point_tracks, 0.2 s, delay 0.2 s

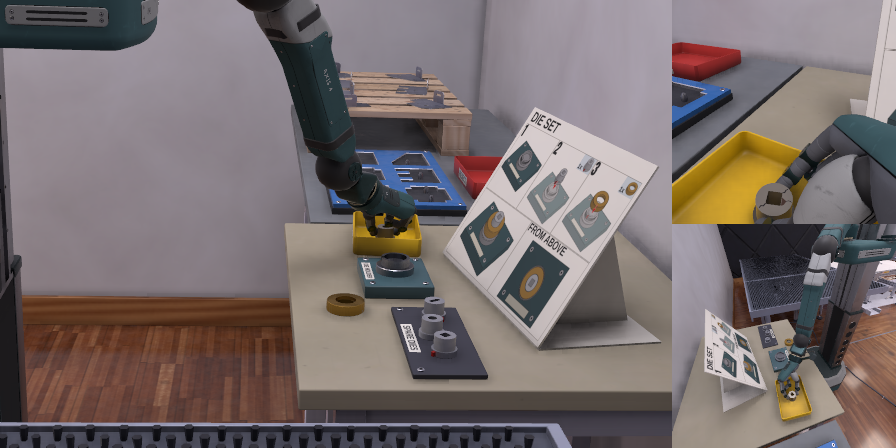R 91 11 1934, -12 56 82, 99 -1 15, 15, tips 15 26 124, 15 66 125, 6 45 63. Camera 600, 4 -96 -29
0: (396.2, 190.1, 1.836)
1: (375.8, 228.9, 1.932)
2: (394.7, 228.8, 1.937)
3: (0.015, 0.026, 0.124)
4: (0.015, 0.066, 0.125)
5: (0.006, 0.045, 0.063)

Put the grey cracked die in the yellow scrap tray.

0: (396.4, 190.3, 1.835)
1: (372.5, 229.1, 1.930)
2: (398.5, 229.0, 1.937)
3: (0.015, 0.017, 0.124)
4: (0.015, 0.076, 0.125)
5: (0.006, 0.043, 0.069)
